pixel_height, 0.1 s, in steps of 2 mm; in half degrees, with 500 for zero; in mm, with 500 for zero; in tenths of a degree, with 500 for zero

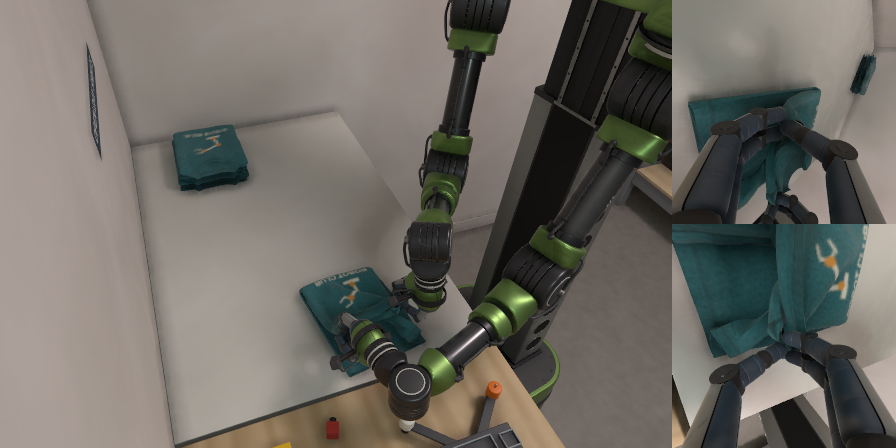R 170 922 720, -23 88 40, -45 -47 76, 0, tips 0 -6 142, 12 7 145, -12 7 145. L 37 923 639, -38 66 65, -34 -75 57, 0, tips 0 4 141, 12 -7 144, -12 -8 144. Base. Camera 1791, 2 69 72, 100 -2 0

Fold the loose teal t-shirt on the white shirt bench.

R403292448486500492500t500511495i500490496m500488495 L342323448493500496500t500491496i500509496m500509496 B500500500
